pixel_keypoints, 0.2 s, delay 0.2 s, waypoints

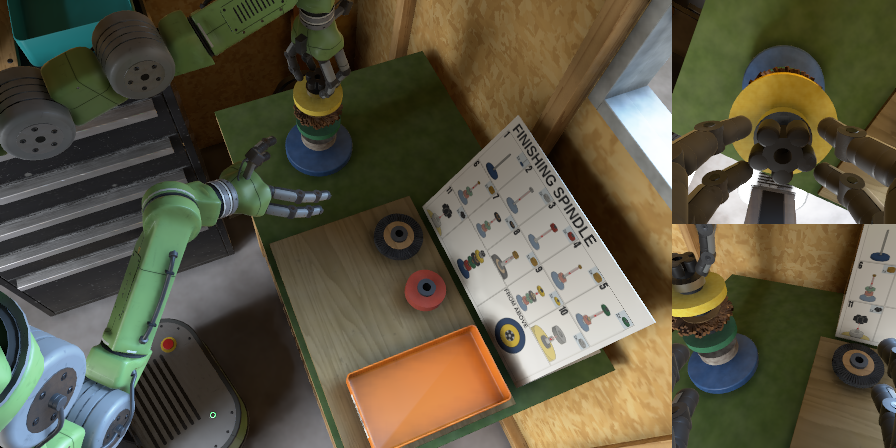R -77 -86 970, 65 -29 71, 66 68 -33, 126, tips 18 -74 147, 18 74 147, -18 74 147, -18 -74 147. L -36 -284 1063, -2 44 90, 75 60 -28, 45, tips 19 31 147, 18 -30 147, -18 -31 147, -18 31 147. Base. Camera 1073, 2 -44 -90

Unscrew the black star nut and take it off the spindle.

R405451500431388500483467500t500500500i500500500m500500500r500500500 L479212500490292502471272498t500491500i500508500m500507500r500492500 B499500500
